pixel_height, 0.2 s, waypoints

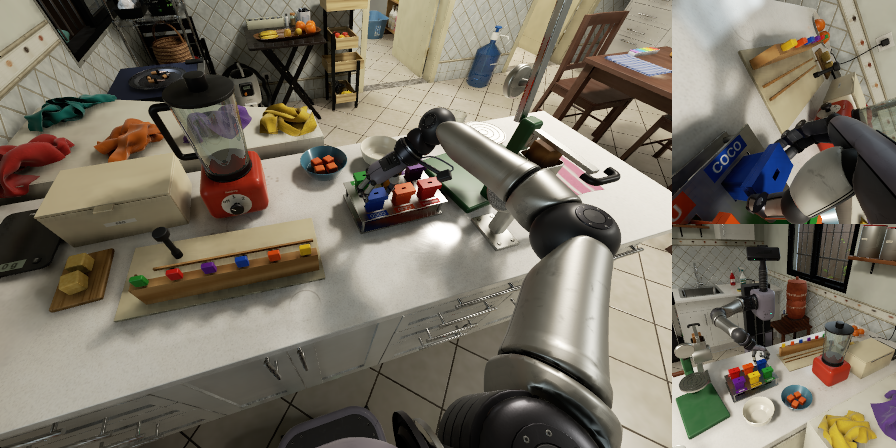R 99 459 474, -6 98 18, -95 0 -31, 47, tips 13 8 104, 20 68 105, 5 68 105, -8 37 47. Base. Head -16 50. Camera 563, 0 77 64, 100 0 0

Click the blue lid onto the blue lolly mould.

R375194101501500499485t502530494i499485498m500485496r500499500 B500500500 E501499
